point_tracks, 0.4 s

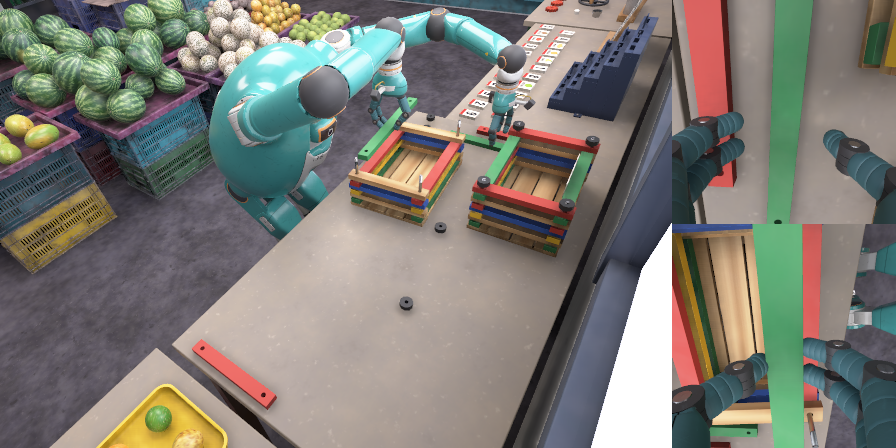R 146 -270 1119, 10 71 69, -85 -29 43, 22, tips 0 -19 144, 12 20 146, -12 20 146. L 494 -274 1269, 11 71 70, -58 61 -54, 62, tips 0 40 145, 12 -39 147, -12 -39 147. Base. Camera 1585, -10 -71 -69
0: (388.6, 80.4, 1.035)
1: (396.3, 124.3, 1.110)
2: (382.1, 121.3, 1.128)
3: (0.000, -0.019, 0.144)
4: (0.012, 0.020, 0.146)
5: (-0.012, 0.020, 0.146)
10: (503.2, 97.5, 1.185)
11: (491.3, 140.4, 1.247)
12: (501.2, 127.0, 1.291)
13: (0.000, 0.040, 0.145)
14: (0.012, -0.039, 0.147)
15: (-0.012, -0.039, 0.147)
base: (0.000, 0.000, 0.000)

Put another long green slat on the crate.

0: (383.7, 79.8, 1.043)
1: (389.1, 122.9, 1.120)
2: (380.0, 121.0, 1.132)
3: (0.000, 0.002, 0.135)
4: (0.012, 0.002, 0.139)
5: (-0.012, 0.002, 0.139)
10: (503.2, 97.5, 1.185)
11: (491.3, 140.3, 1.247)
12: (501.2, 127.0, 1.291)
14: (0.012, -0.038, 0.147)
